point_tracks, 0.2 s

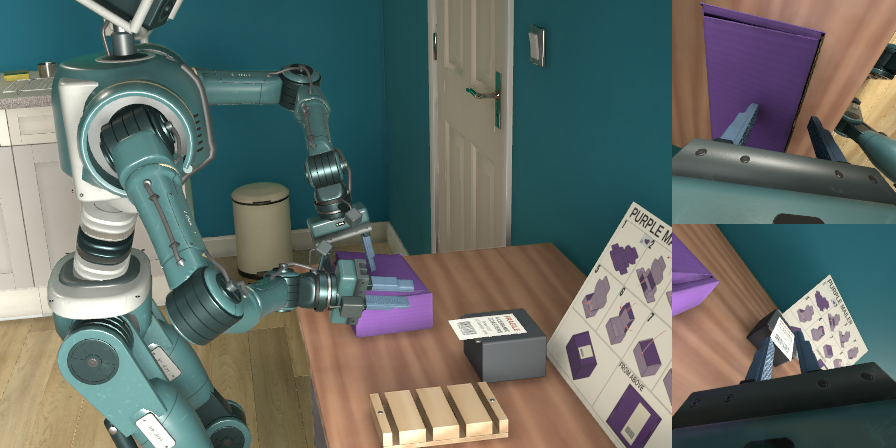R 115 119 1594, 98 5 19, 16 -75 -65, 30. L 30 89 1805, 24 91 35, -95 30 -10, 70. Base. Camera 1520, -5 -95 -32
0: (333.2, 290.6, 1.571)
1: (399.7, 303.3, 1.610)
2: (405.9, 282.7, 1.578)
10: (335.2, 212.3, 1.764)
11: (328.1, 276.3, 1.801)
12: (372.7, 262.1, 1.810)
base: (0.000, 0.000, 0.000)

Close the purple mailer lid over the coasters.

0: (342.9, 293.3, 1.577)
1: (409.4, 309.1, 1.611)
2: (414.8, 284.5, 1.587)
10: (335.1, 218.3, 1.768)
11: (325.1, 282.1, 1.804)
12: (371.4, 269.0, 1.815)
